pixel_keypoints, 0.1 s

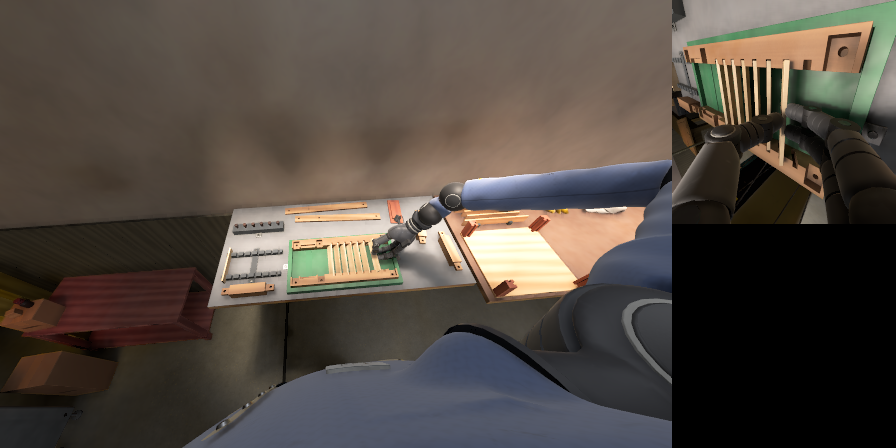R 170 115 913, -57 57 59, 82 31 48, 0, tips 0 -12 176, 15 10 177, -15 11 177. Base. Head -15 50. Camera 836, 0 -63 -77

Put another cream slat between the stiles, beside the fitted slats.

R561519503538541503541543503t500523488i500482492m500484493 B500500500
